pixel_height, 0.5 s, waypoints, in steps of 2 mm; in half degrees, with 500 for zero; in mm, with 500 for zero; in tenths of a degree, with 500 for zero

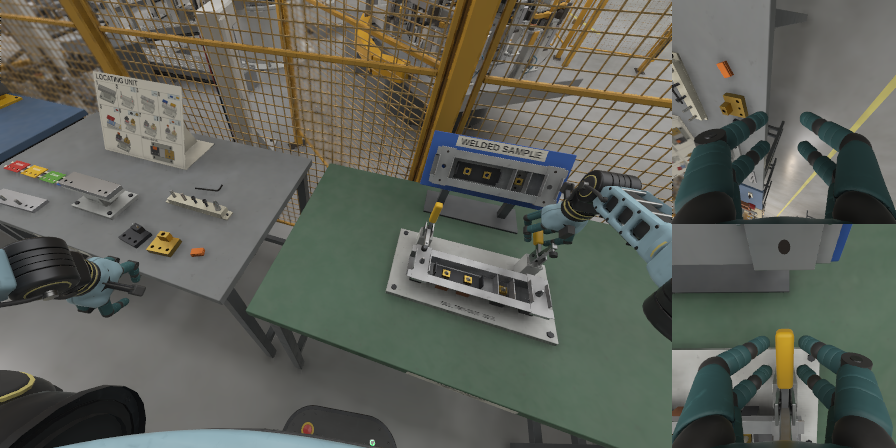R 545 569 427, 8 97 23, 95 0 -33, 29, tips 18 -22 131, 19 23 131, -19 22 131, -19 -21 131. L -456 515 246, -26 91 31, -19 27 -94, 32, tips 19 24 131, 19 -24 131, -19 -24 131, -19 24 131. Base. Camera 1505, 0 78 63, 100 0 0

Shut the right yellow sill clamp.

R537234468500500499487t500508500i500493500m500493500r500508500 L119287495i500500500m500501499r500500499 B500500500
